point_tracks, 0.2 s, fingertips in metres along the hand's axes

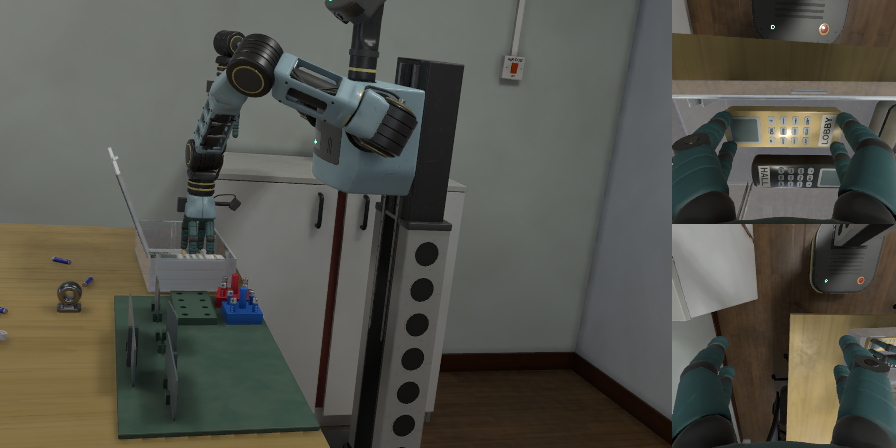R -295 -251 2063, -10 97 23, 29 25 -92, 112, tips 19 -66 131, 19 66 131, -19 66 131, -19 -66 131. L -313 62 1749, -11 97 23, 32 25 -91, 108, tips 19 62 131, 19 -62 131, -19 -62 131, -19 62 131. Base. Camera 525, 10 -97 -23
0: (226.5, 82.1, 2.036)
1: (219.3, 124.7, 2.124)
2: (227.4, 131.3, 2.002)
3 thumb: (0.019, -0.066, 0.131)
4 index: (0.019, 0.066, 0.131)
5 middle: (-0.019, 0.066, 0.131)
6 ring: (-0.019, -0.066, 0.131)
10: (199.2, 198.6, 1.722)
11: (200.1, 259.2, 1.690)
12: (191.1, 242.9, 1.808)
13 thumb: (0.019, 0.062, 0.131)
14 index: (0.019, -0.062, 0.131)
15 middle: (-0.019, -0.062, 0.131)
16 ring: (-0.019, 0.062, 0.131)
base: (0.000, 0.000, 0.000)

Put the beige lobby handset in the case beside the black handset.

0: (226.4, 82.0, 2.035)
1: (219.3, 124.6, 2.123)
2: (227.3, 131.3, 2.002)
10: (203.5, 201.0, 1.709)
11: (204.7, 262.1, 1.678)
12: (195.3, 245.6, 1.795)
13 thumb: (0.019, 0.062, 0.132)
16 ring: (-0.019, 0.063, 0.131)
